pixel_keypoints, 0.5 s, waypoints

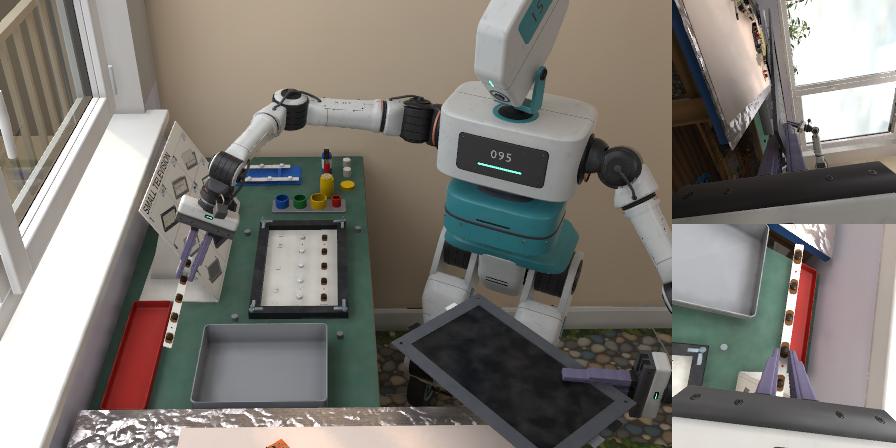R -331 108 1688, -39 87 31, -91 -33 -24, 16. L 429 284 1413, -99 -7 11, -1 -82 -57, 7. Base. Camera 1949, -1 -82 -58

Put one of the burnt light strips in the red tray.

R328531488306599484297593485 L796737500731720500728732498 B500500500
